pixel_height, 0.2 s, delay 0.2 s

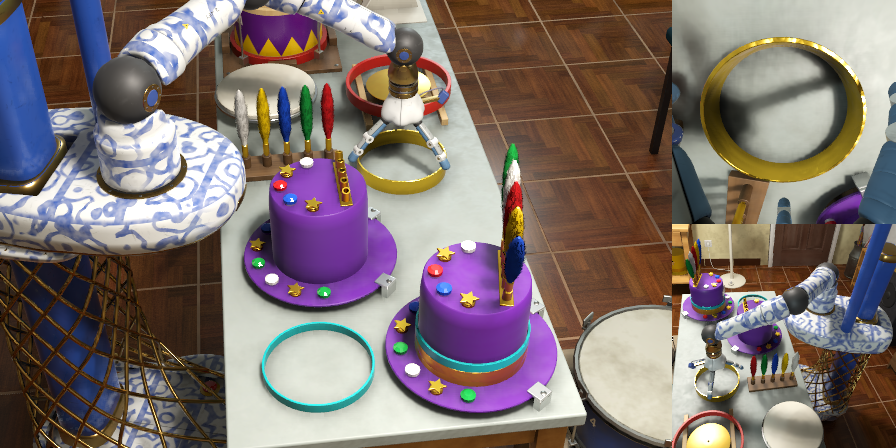R 112 1217 1709, 0 100 1, -17 1 -99, 142, tips 0 -109 127, 96 55 128, -96 55 129. Base. Camera 1260, -1 64 77, 100 2 0

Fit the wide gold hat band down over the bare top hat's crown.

R401159021500500500499i500500500m500500500 B500500500
